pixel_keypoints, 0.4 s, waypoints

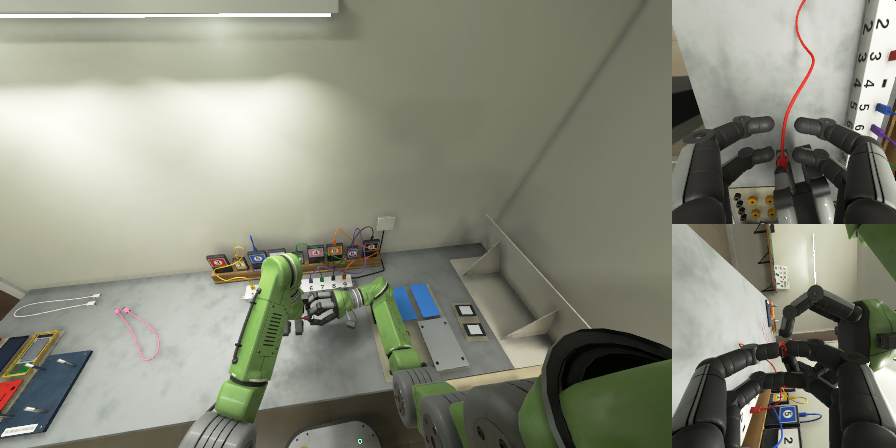R -94 276 690, -95 21 -22, -2 -77 -64, 2, tips 17 -10 131, 18 8 131, -18 5 129, -18 -5 129. L -123 290 683, 0 72 70, -7 -69 72, 19, tips 18 17 131, 18 -18 131, -18 -17 131, -18 17 131. Base. Camera 808, 0 -72 -69

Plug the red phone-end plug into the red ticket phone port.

R505615501469633496468630505t502523481i501467464m500469470r500531469 L453612500459634493459647507t500493500i500508500m500508500r500492500 B500500500
